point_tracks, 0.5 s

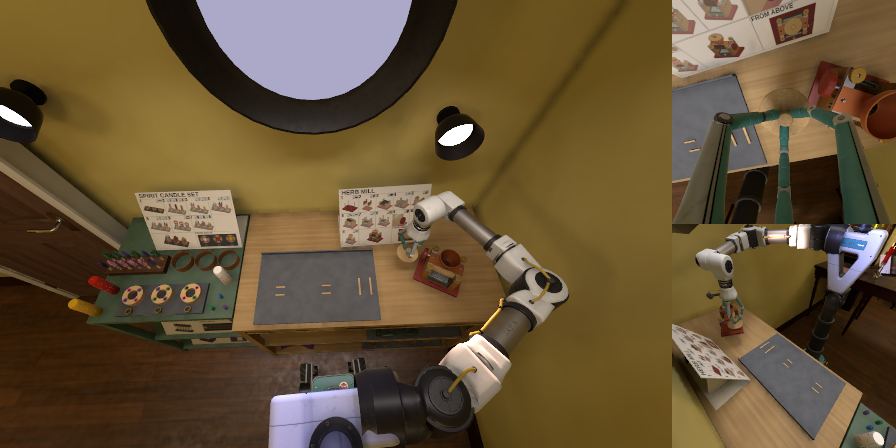R 302 108 1125, 0 52 85, 76 56 -34, 17, tips 0 -13 199, 14 9 199, -13 8 199. Base. Camera 1187, -1 -54 -84
0: (414.5, 235.1, 1.023)
1: (403.7, 246.3, 1.132)
2: (411.1, 251.6, 1.119)
3: (0.000, -0.013, 0.199)
4: (0.014, 0.009, 0.199)
5: (-0.013, 0.008, 0.199)
base: (0.000, 0.000, 0.000)

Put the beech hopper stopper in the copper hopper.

0: (458.3, 234.6, 0.961)
1: (444.3, 247.4, 1.068)
2: (449.4, 250.7, 1.060)
3: (0.000, 0.005, 0.192)
4: (-0.011, -0.006, 0.188)
5: (0.011, -0.005, 0.188)
